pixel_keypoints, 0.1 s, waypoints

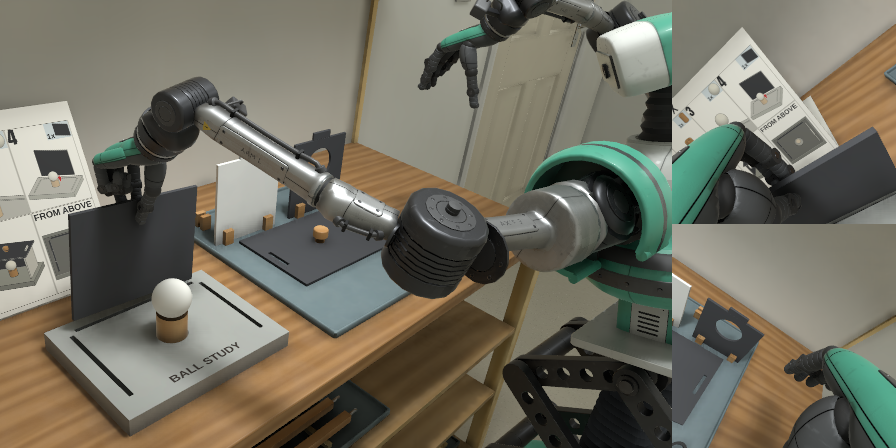R 208 -244 1148, -12 88 47, -67 -42 61, 96, tips 15 -12 123, 21 106 124, 4 106 125, -13 107 122, -28 104 102. L -283 -18 879, -18 87 45, 77 41 -49, 0, tips 16 -37 124, 23 -51 126, 6 -52 124, -9 -41 57, -21 -40 52. Base. Camera 1395, 12 -88 -47

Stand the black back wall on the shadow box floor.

R625204500 L305366501306489500296479502t504470486i496516492m499513493r500500500l500500500 B500500500
